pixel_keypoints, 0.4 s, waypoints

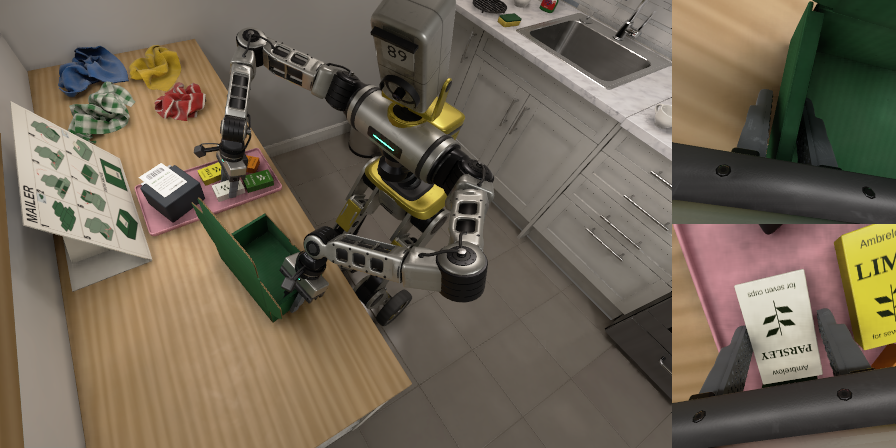R -326 -114 1078, -28 65 71, -49 -73 47, 56. L -112 195 879, -39 74 55, -67 -63 38, 21. Base. Camera 864, 7 -58 -81

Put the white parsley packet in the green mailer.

R394394493396452496388429492 L471565492448603495460625491 B500500500
